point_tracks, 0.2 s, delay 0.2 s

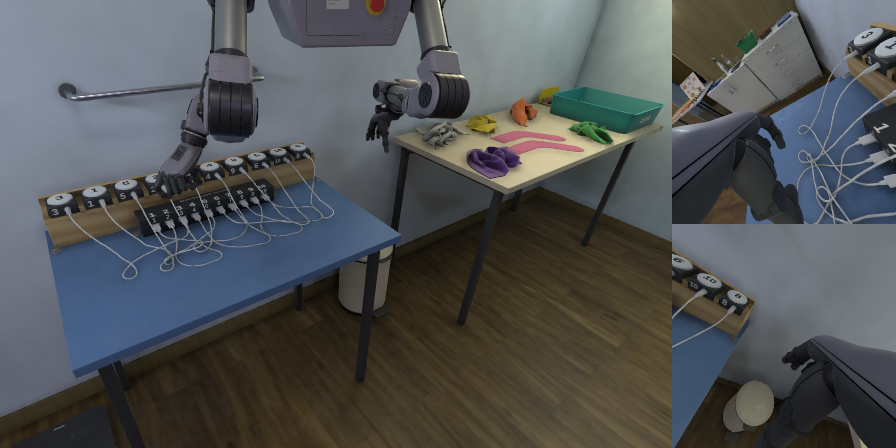R 145 -278 1363, -4 84 54, -38 -51 77, 96, tips 15 -12 123, 26 105 124, 5 106 125, -16 106 122, -40 102 103. L -404 -77 1047, 2 83 56, 62 -45 64, 31, tips 15 -15 110, 24 -78 111, 5 -44 74, -11 -40 66, -27 -38 59. Base. Camera 695, 4 -84 -54
0: (380.8, 106.9, 1.299)
1: (385.4, 148.1, 1.318)
2: (369.6, 136.2, 1.408)
3: (0.015, -0.012, 0.123)
4: (0.026, 0.105, 0.124)
5: (0.005, 0.106, 0.125)
6: (-0.016, 0.106, 0.122)
7: (-0.040, 0.102, 0.103)
10: (169.9, 151.6, 0.980)
11: (189.9, 190.0, 1.064)
12: (173.0, 197.9, 1.031)
13: (0.015, -0.015, 0.110)
14: (0.024, -0.078, 0.111)
15: (0.005, -0.044, 0.074)
16: (-0.011, -0.040, 0.066)
17: (-0.027, -0.038, 0.059)
base: (0.000, 0.000, 0.000)

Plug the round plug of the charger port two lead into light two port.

done
